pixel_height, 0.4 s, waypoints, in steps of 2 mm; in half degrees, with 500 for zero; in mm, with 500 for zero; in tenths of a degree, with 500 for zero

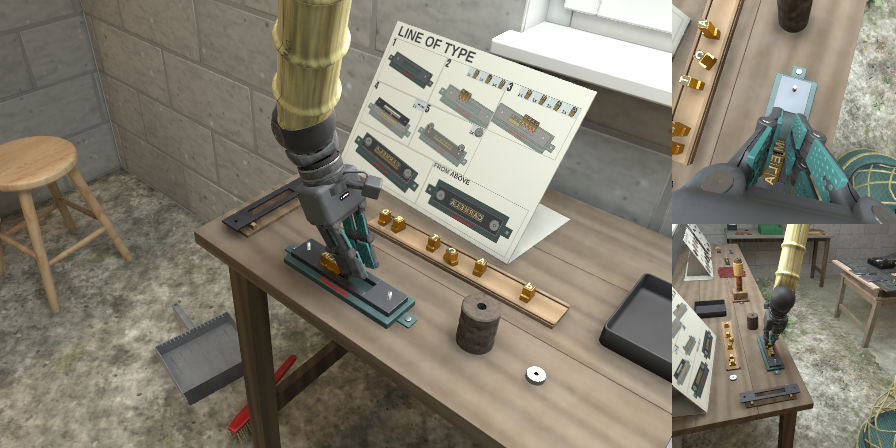R 34 595 689, 33 93 -15, -68 12 -73, 15. Base. Camera 1416, 0 61 79, 100 0 0

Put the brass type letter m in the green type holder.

R354263408498500502485 B500500500
